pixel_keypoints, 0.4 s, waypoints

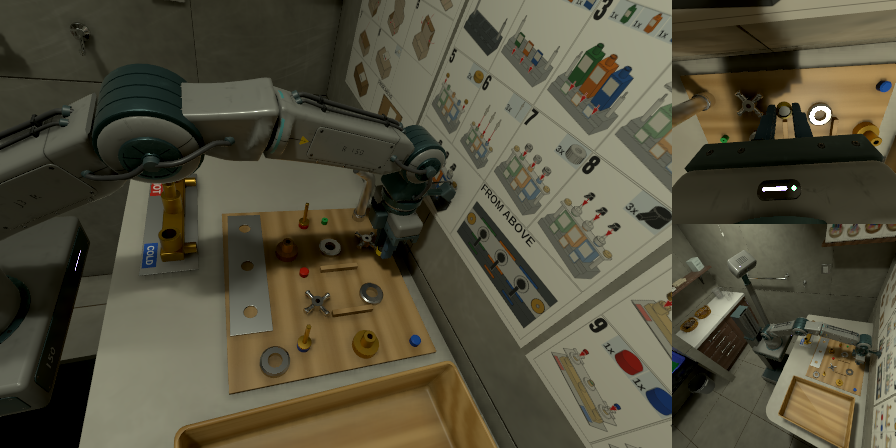R 97 46 666, -12 68 72, 28 72 -63, 22. Base. Camera 1432, 19 -69 -70

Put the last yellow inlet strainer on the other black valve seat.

R474446429469507437472529441 B500500500
